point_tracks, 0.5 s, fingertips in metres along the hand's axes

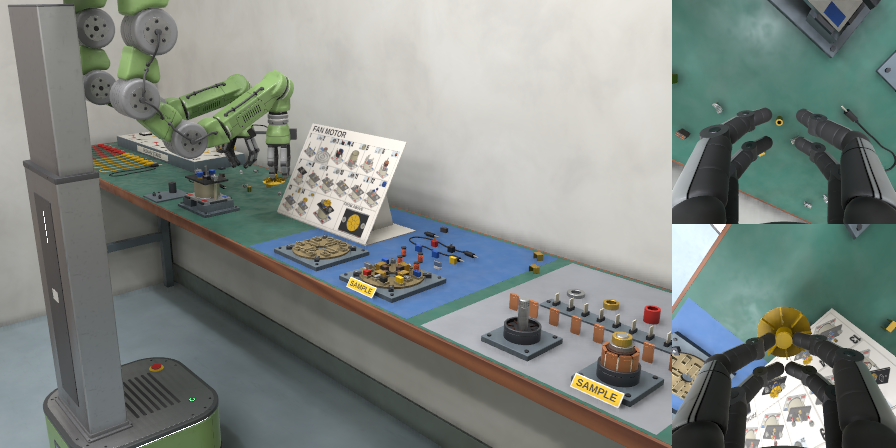R -165 -147 2076, 1 95 31, 7 -31 95, 16, tips 19 -15 146, 18 16 146, -18 8 144, -18 -8 144. L -321 -208 2416, 1 96 29, -96 -7 26, 26, tips 18 20 146, 18 -21 147, -18 -21 147, -18 21 147. Base. Camera 641, -2 -95 -30
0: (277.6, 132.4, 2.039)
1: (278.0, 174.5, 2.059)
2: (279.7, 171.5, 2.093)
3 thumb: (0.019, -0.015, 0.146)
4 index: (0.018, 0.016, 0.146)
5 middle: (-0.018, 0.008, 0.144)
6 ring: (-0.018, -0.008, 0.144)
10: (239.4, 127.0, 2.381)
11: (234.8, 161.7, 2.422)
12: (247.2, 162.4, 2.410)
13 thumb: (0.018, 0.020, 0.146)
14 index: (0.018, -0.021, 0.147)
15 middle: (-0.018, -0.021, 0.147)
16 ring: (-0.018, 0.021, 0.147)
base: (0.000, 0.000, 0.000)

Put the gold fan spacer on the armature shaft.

0: (277.4, 132.5, 2.039)
1: (278.2, 173.9, 2.066)
2: (279.3, 172.2, 2.086)
3 thumb: (0.019, -0.010, 0.144)
4 index: (0.018, 0.009, 0.143)
10: (248.1, 134.3, 2.436)
11: (243.8, 168.2, 2.477)
12: (256.3, 168.6, 2.468)
13 thumb: (0.018, 0.021, 0.146)
14 index: (0.018, -0.020, 0.147)
16 ring: (-0.018, 0.020, 0.147)
